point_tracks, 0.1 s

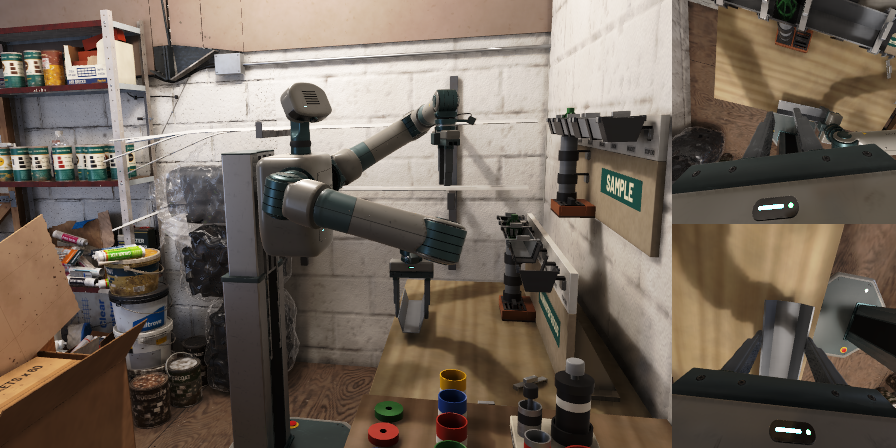R 231 272 1629, 3 98 18, -98 0 20, 75. L 358 -139 1752, 3 98 18, 17 17 -97, 36. Base. Camera 640, -3 -98 -18
0: (410.8, 274.3, 1.607)
1: (426.8, 313.0, 1.619)
2: (395.3, 311.8, 1.638)
10: (444.5, 143.6, 1.730)
11: (447.4, 181.4, 1.725)
12: (441.1, 179.8, 1.779)
base: (0.000, 0.000, 0.000)

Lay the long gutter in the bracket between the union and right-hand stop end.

0: (419.7, 259.7, 1.561)
1: (435.1, 299.5, 1.574)
2: (404.6, 298.5, 1.592)
10: (444.4, 143.5, 1.730)
11: (447.4, 181.4, 1.724)
12: (441.0, 179.7, 1.778)
